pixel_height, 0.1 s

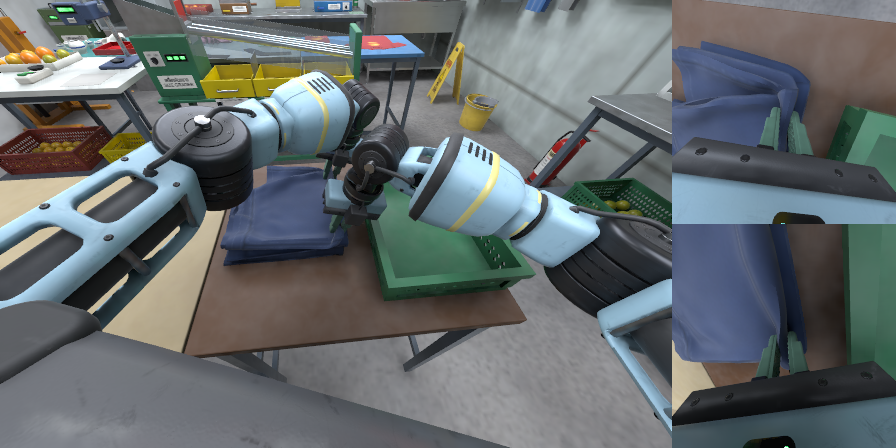R 5 388 317, -30 95 9, 95 29 10, 12. L -17 389 506, -28 95 15, 96 27 8, 13. Base. Camera 445, 0 76 64, 100 0 0

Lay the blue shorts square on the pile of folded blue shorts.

R339224057500500496496 L331173055500500497496
